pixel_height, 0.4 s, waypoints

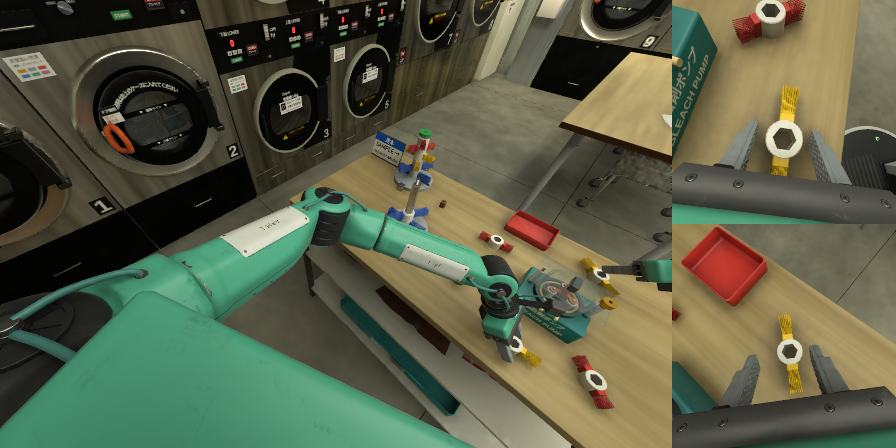R 728 567 345, -2 84 55, 100 1 3, 57. L 408 633 182, 43 82 -39, -67 0 -74, 58. Base. Camera 651, 0 75 66, 100 0 0

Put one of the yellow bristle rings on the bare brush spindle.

L511344018500500500444 B500500500
